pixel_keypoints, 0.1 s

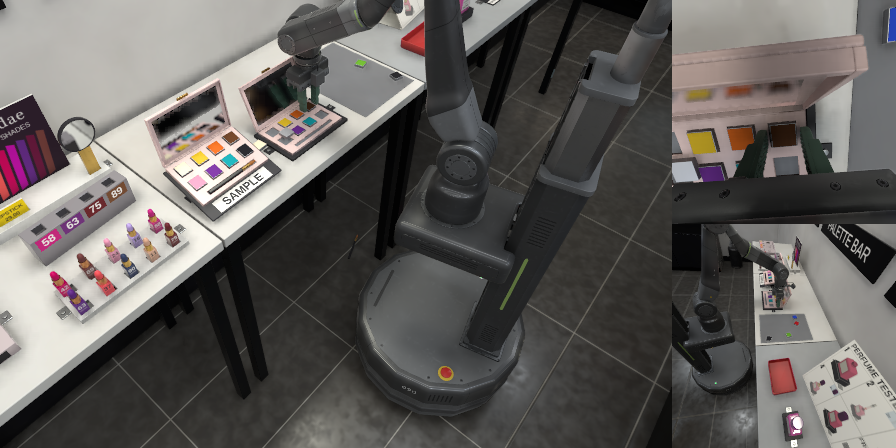R -73 -327 1345, -1 65 76, 65 -58 50, 36. Camera 1708, 1 -64 -77

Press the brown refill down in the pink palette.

R471261500465326500479312500
